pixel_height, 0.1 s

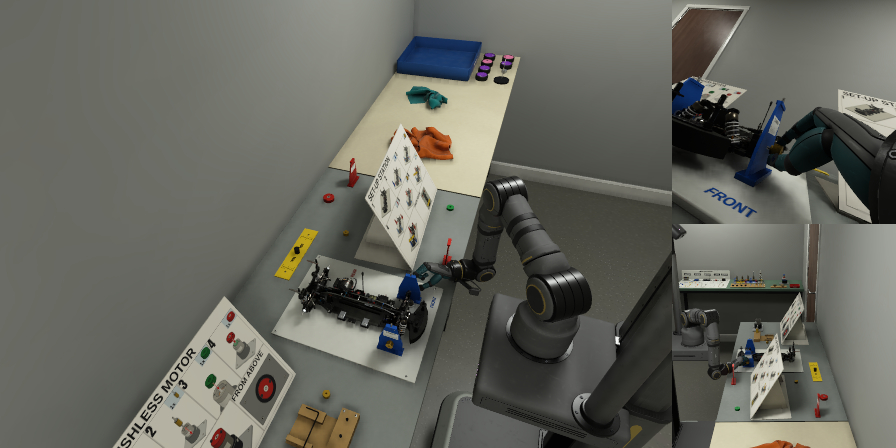R 166 1020 816, -81 47 -35, -57 -79 23, 6, tips 13 26 105, 13 52 106, 5 38 53. Base. Camera 1066, -4 68 73, 100 6 0

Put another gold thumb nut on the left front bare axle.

R412284047500500500494t501513496i502487496m500500500 B500500500
